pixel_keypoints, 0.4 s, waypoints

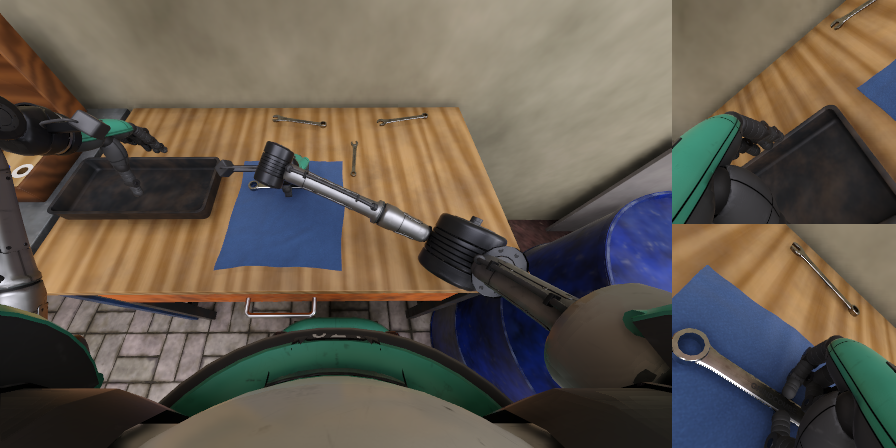R -121 -100 606, 1 47 88, -1 -88 47, 5, tips 18 33 106, 18 60 108, 6 44 65, -10 42 58, -22 41 52. L -390 -117 467, 0 48 88, 0 88 -48, 96, tips 15 12 123, 21 -106 124, 4 -106 125, -13 -107 122, -28 -104 102. Base. Head 0 54. Camera 1284, 0 -48 -88

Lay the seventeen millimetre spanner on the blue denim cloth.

R445395504454448507455441500t499501499i500498499m500500500r500500500l501499500 L259339501 B500500500
